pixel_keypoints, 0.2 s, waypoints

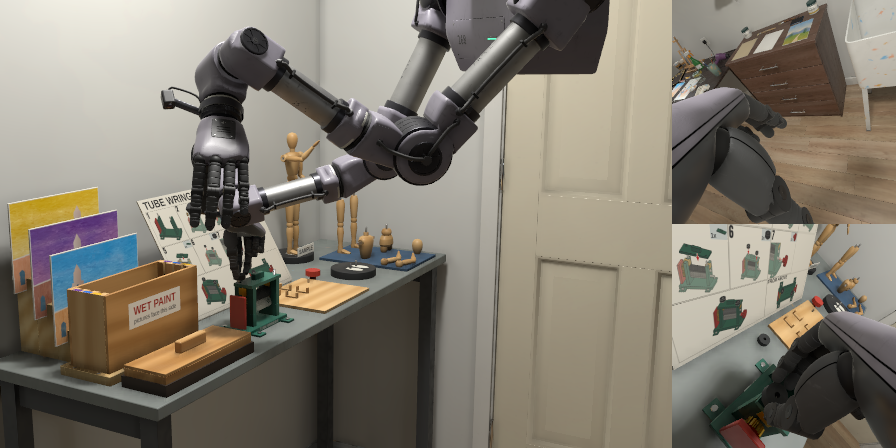R -210 99 1883, 1 98 19, 20 -19 96, 22, tips 15 27 124, 22 63 125, 5 64 126, -12 43 56, -28 40 51. L -190 -18 1245, -12 98 18, -15 -20 97, 96, tips 15 12 123, 26 -105 124, 5 -106 125, -16 -106 122, -40 -102 103. Base. Camera 601, 0 -98 -20

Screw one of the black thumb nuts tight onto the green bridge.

R401486500405571499401563501t499496500i500502500m500503500r500500500l500500500 L375356500367469500367492500t500500500 B500500500
